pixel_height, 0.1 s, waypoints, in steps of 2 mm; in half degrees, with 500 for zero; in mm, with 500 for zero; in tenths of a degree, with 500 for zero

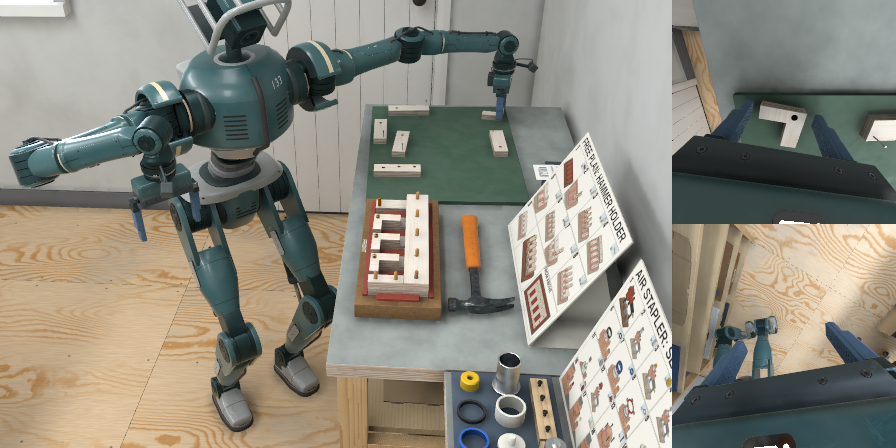R -370 857 1264, 0 100 0, -83 0 -56, 110. L 479 1002 2068, 2 100 -4, -28 -3 -96, 83. Base. Camera 1899, -2 56 83, 100 3 0

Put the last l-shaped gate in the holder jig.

R169224521 L500110445 B500500500
